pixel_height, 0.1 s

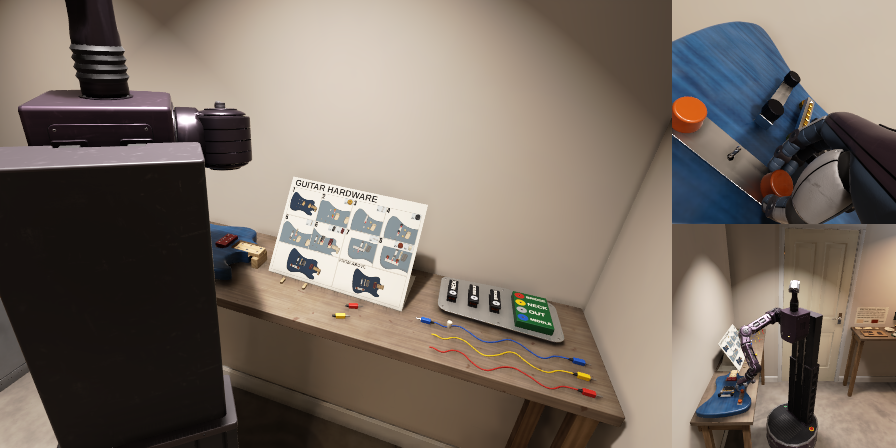R -481 584 1007, -1 100 0, 32 0 95, 21, tips 11 24 104, 22 53 105, 6 61 107, -8 36 47, -18 35 43. Base. Camera 657, 3 44 90, 100 -7 0

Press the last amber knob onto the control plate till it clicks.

R165239074500501500510t501495500i499509500m500501499r500499504l500499503 B500500500
